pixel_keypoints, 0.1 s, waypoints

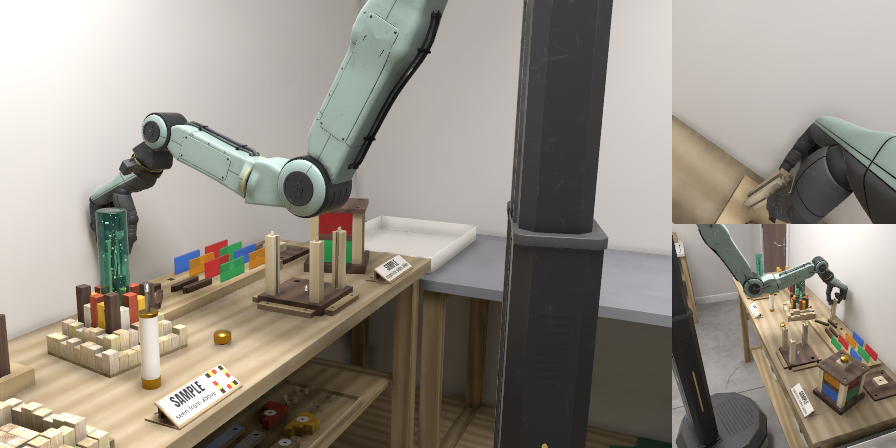R -440 41 1431, -1 98 21, -89 -10 44, 17, tips 20 30 148, 21 80 150, 8 52 89, -13 49 80. Base. Camera 467, 1 -98 -21

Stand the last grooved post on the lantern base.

R277441500287531501275528499t500504500i500494500m500500500r500500499 B501500500
